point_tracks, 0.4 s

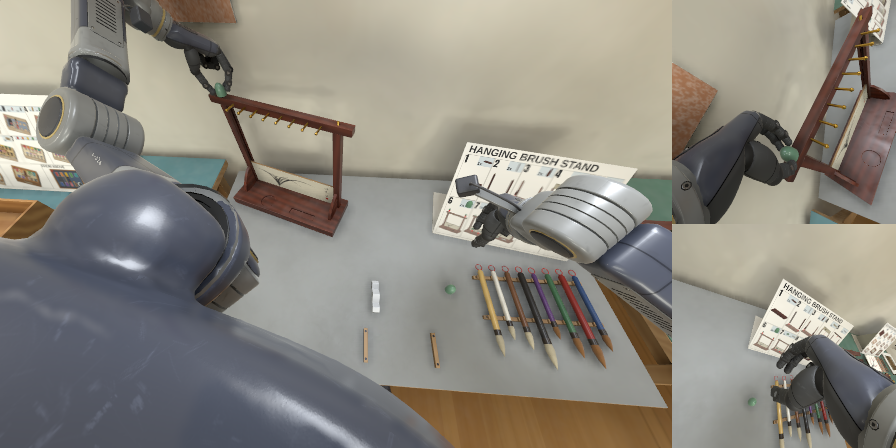R 293 21 455, -1 54 84, 55 -70 45, 28, tips 15 25 125, 24 68 126, 6 68 126, -10 40 66, -22 39 60. L -310 -362 590, 0 53 85, -83 47 -29, 21, tips 16 -28 125, 24 -65 125, 6 -65 126, -10 -41 58, -22 -40 52. Base. Head 34 57. Camera 676, 0 -54 -84
0: (520.6, 194.9, 0.354)
1: (476.1, 241.8, 0.444)
2: (482.1, 224.8, 0.466)
3: (0.015, 0.025, 0.125)
4: (0.024, 0.068, 0.126)
5: (0.006, 0.068, 0.126)
6: (-0.010, 0.040, 0.066)
7: (-0.022, 0.039, 0.060)
10: (192.8, 27.9, 0.489)
11: (209.6, 88.0, 0.584)
12: (225.2, 83.4, 0.596)
13: (0.016, -0.028, 0.125)
14: (0.024, -0.065, 0.125)
15: (0.006, -0.065, 0.126)
16: (-0.010, -0.041, 0.058)
17: (-0.022, -0.040, 0.052)
base: (0.000, 0.000, 0.000)
head: (0.585, 1.001)

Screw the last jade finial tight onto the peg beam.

0: (520.6, 194.8, 0.354)
1: (476.0, 241.7, 0.445)
2: (482.0, 224.7, 0.466)
7: (-0.021, 0.039, 0.060)
10: (193.0, 28.3, 0.490)
11: (210.8, 90.4, 0.579)
12: (223.6, 81.8, 0.603)
13: (0.016, -0.025, 0.125)
14: (0.024, -0.068, 0.125)
15: (0.006, -0.069, 0.126)
16: (-0.010, -0.041, 0.060)
17: (-0.021, -0.040, 0.054)
base: (0.000, 0.000, -0.001)
